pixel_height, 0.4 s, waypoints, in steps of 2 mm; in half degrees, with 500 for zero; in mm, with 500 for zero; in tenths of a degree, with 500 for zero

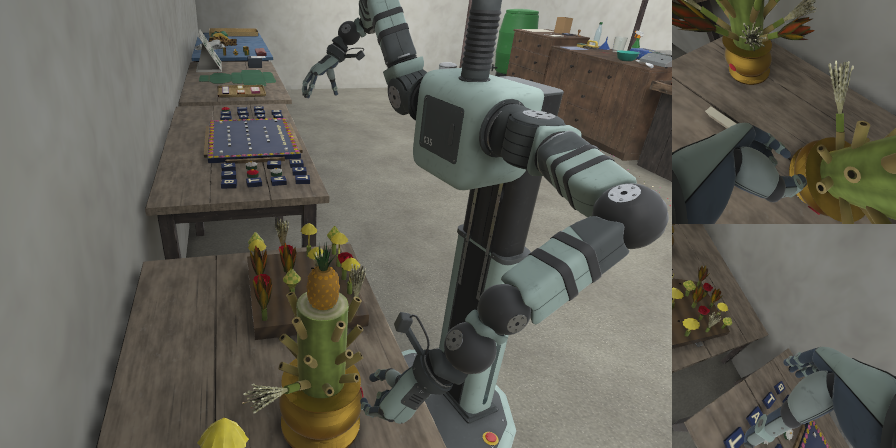R -36 354 1526, 0 100 0, -90 0 -43, 81, tips 13 -10 103, 18 89 104, 3 90 105, -11 90 102. L 73 609 557, -46 54 70, 38 -60 71, 16, tips 13 -20 104, 13 -59 105, 5 -37 62, -8 -34 55. Base. Camera 1513, 1 47 88, 100 -3 0

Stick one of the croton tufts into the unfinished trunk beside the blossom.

R320093579 L395365424488530522501t500500500i500500500m500501500r500500500 B500500500
